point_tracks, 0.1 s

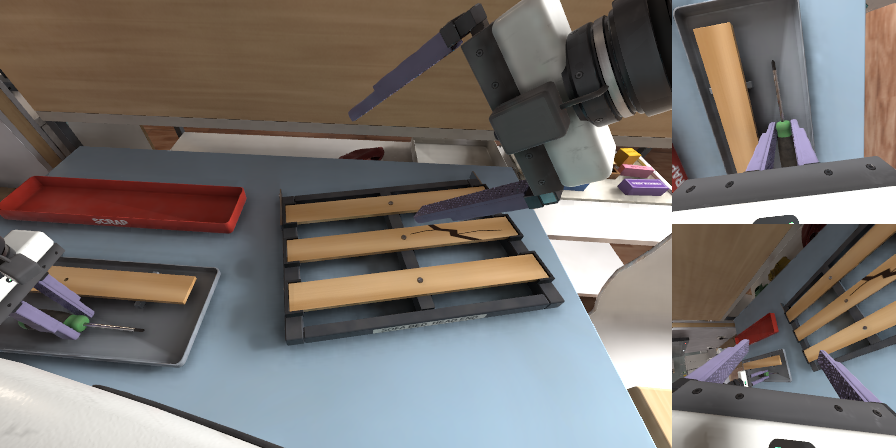R 68 -67 325, -57 16 81, 57 78 25, 128. L -438 165 490, 0 66 75, -9 75 -66, 27. Base. Head 16 48. Camera 497, 0 -66 -75
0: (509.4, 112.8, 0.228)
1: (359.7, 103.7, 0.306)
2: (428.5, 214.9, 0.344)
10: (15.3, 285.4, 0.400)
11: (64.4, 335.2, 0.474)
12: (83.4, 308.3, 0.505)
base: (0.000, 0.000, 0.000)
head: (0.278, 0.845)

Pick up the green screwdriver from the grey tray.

0: (509.3, 112.7, 0.229)
1: (359.6, 103.7, 0.307)
2: (428.5, 214.9, 0.344)
10: (15.1, 285.6, 0.399)
11: (69.9, 327.4, 0.483)
12: (78.1, 315.8, 0.496)
